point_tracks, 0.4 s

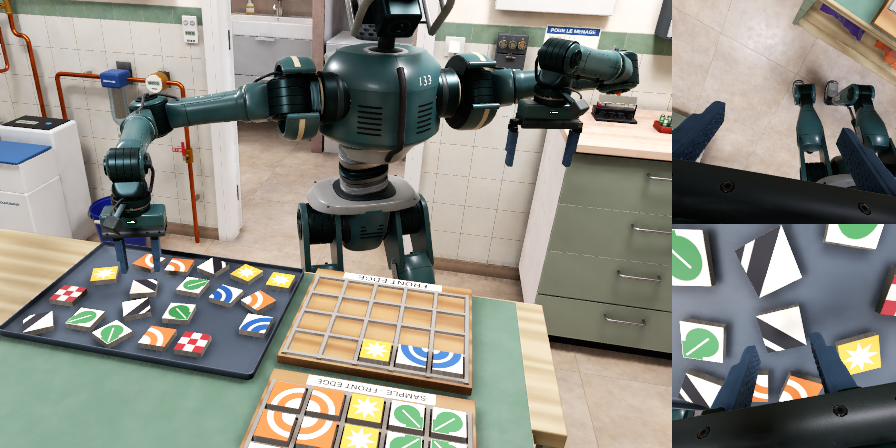R -380 80 1083, -4 89 46, -99 4 -16, 50. L 416 -132 1146, -3 89 46, -100 0 -5, 110. Base. Camera 640, 3 -89 -46
0: (131.8, 208.6, 1.028)
1: (158.5, 263.2, 1.088)
2: (121.0, 265.1, 1.077)
10: (549.2, 101.3, 1.090)
11: (506.4, 158.7, 1.142)
12: (568.2, 159.1, 1.149)
base: (0.000, 0.000, 0.000)

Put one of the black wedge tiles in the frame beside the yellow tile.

0: (132.4, 213.7, 1.031)
1: (161.1, 267.8, 1.092)
2: (119.4, 269.9, 1.079)
10: (549.2, 101.4, 1.090)
11: (506.4, 158.7, 1.142)
12: (568.2, 159.1, 1.149)
